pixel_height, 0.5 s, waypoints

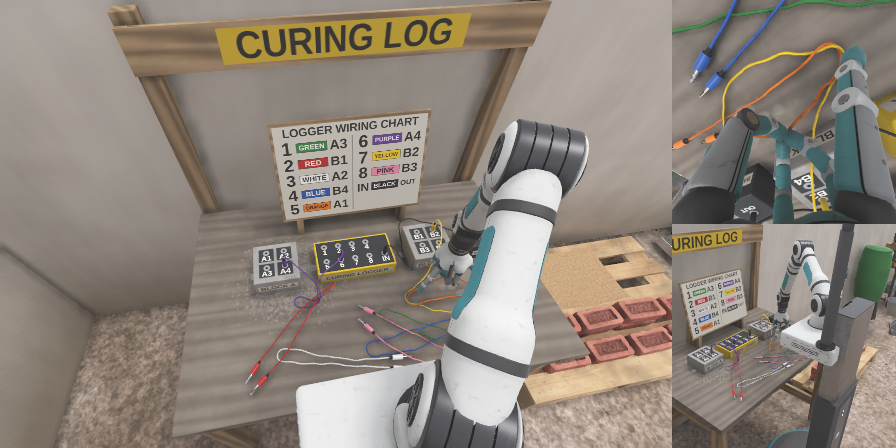R 348 886 532, 1 100 0, -20 0 98, 0, tips 0 -7 135, 95 -31 143, 5 4 136, -6 6 136, -93 -30 144. Base. Camera 976, 0 76 64, 100 0 0

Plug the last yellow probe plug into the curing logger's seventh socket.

R416275107500500500501t500510491i504499497m492493493r507492492l503500501 B500500500
